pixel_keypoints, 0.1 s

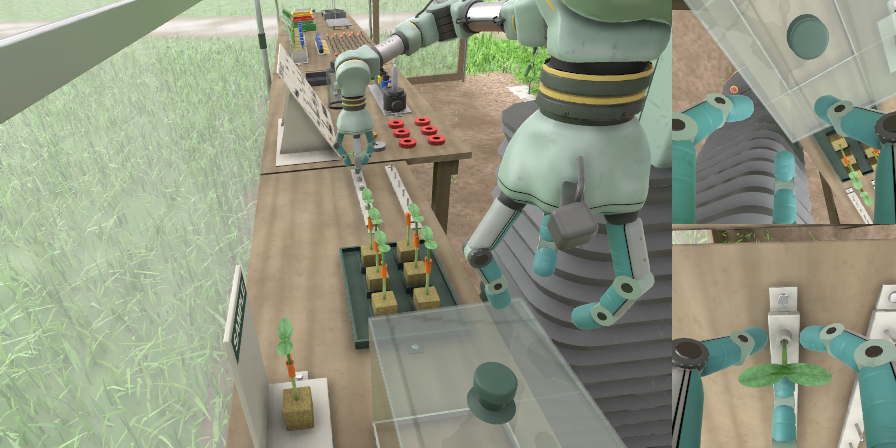R 55 -165 1172, 7 84 54, 90 19 -40, 31, tips 0 -23 146, 20 11 147, -21 12 146. L 170 52 361, 7 84 54, -99 11 -4, 54, tips 0 35 147, 30 -18 147, -31 -17 147. Base. Camera 539, -7 -84 -54

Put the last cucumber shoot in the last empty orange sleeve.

R517342500512405499527409501t500504500i495498500m504498500 L736391500659601500751585500t500500500i500500500m500500500 B500500500
